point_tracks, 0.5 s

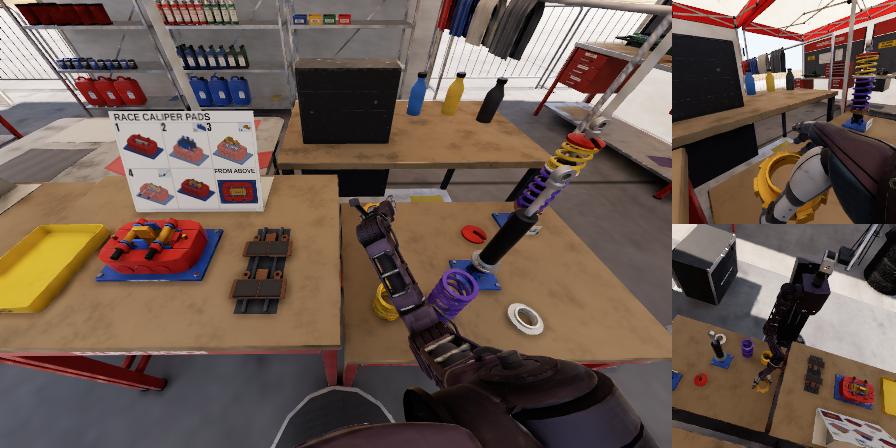R 113 -46 703, -28 -4 96, 85 -48 22, 81, tips 6 -4 104, 21 112 91, 3 104 102, -13 93 99, -32 81 88. Base. Head -17 48. Camera 1374, 0 -67 -74
0: (390.8, 207.5, 0.588)
1: (357.8, 215.9, 0.692)
2: (383.9, 201.0, 0.715)
3: (0.006, -0.004, 0.104)
4: (0.021, 0.112, 0.091)
5: (0.003, 0.104, 0.102)
6: (-0.013, 0.093, 0.099)
7: (-0.032, 0.081, 0.088)
base: (0.000, 0.000, 0.000)
head: (-0.300, 0.831)

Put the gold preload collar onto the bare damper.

0: (390.1, 187.4, 0.525)
1: (348.9, 208.0, 0.607)
2: (369.1, 185.4, 0.649)
3: (-0.001, 0.026, 0.104)
4: (0.020, 0.111, 0.091)
5: (0.003, 0.103, 0.102)
6: (-0.011, 0.077, 0.102)
7: (-0.028, 0.071, 0.091)
